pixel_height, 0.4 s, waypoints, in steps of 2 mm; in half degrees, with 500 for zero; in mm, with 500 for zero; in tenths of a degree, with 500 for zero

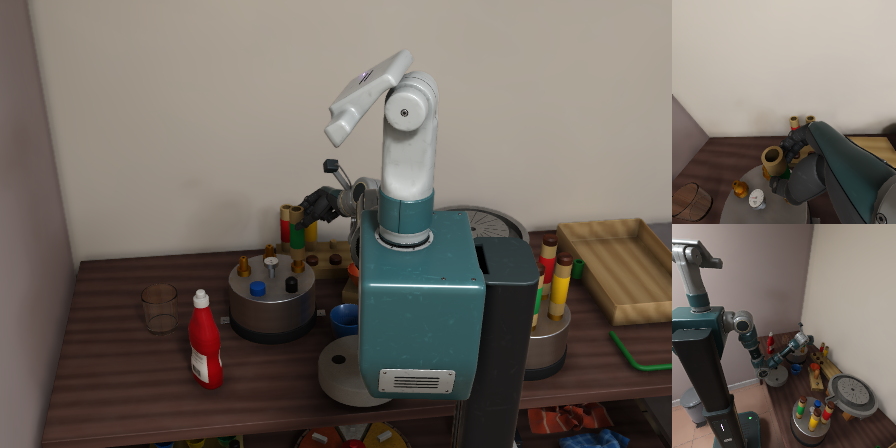R -69 946 1614, -74 67 1, 2 0 100, 27, tips 16 24 124, 24 68 126, 5 66 125, -10 43 56, -22 42 51. Base. Camera 2010, 0 51 86, 100 -1 0

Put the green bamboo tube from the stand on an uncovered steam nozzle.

R299209545501499482513t500493500i500505500m500508500r500499504l501500501 B500500500
